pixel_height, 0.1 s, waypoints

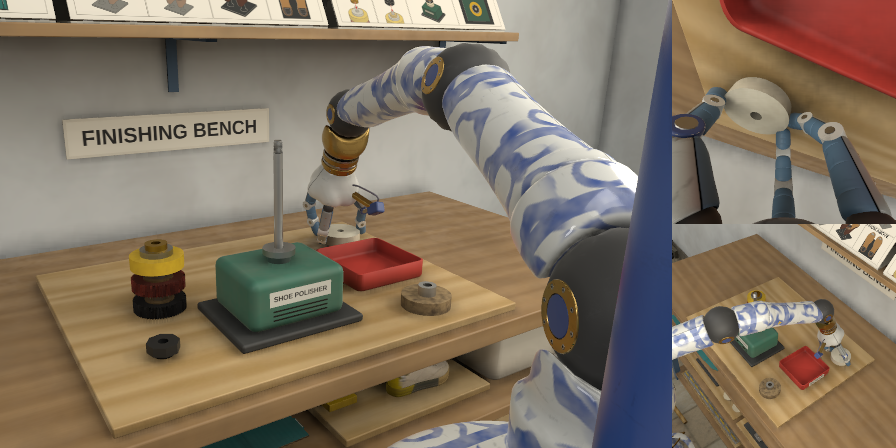R -15 356 1076, -16 91 38, -92 0 -40, 50, tips 0 -76 147, 11 5 148, -10 5 147. Base. Camera 393, 1 30 95, 100 -2 0

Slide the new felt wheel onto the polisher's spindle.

R322209082500501500485t500517504i499489497m503490496 B500500500
